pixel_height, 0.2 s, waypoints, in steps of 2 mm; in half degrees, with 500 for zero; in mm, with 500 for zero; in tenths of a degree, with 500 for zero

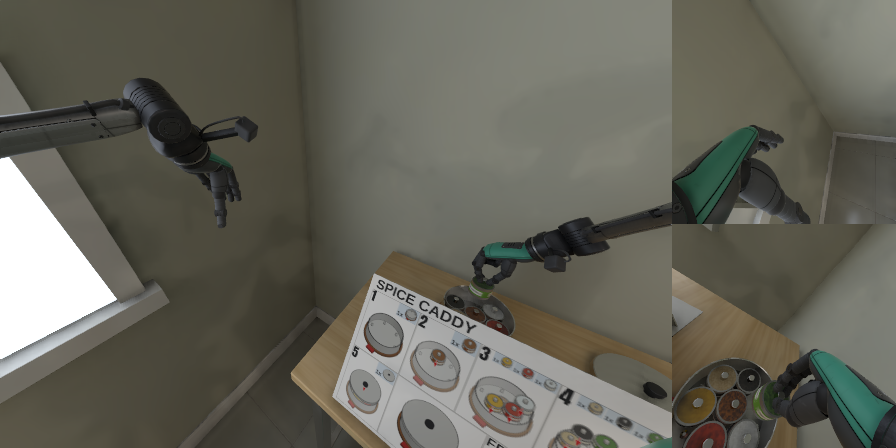R 409 447 441, -3 100 3, -68 -4 73, 5, tips 15 35 124, 23 54 125, 6 56 126, -10 42 60, -21 41 54. L -229 224 427, 0 100 0, 15 0 -99, 96, tips 15 12 123, 21 -106 124, 4 -106 125, -13 -107 122, -28 -104 102. Base. Camera 1461, 0 53 85, 100 0 0

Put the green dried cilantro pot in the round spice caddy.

R482279502501500500495t499505499i500499500m500496498r500499500l500500500 L228207619 B500500501
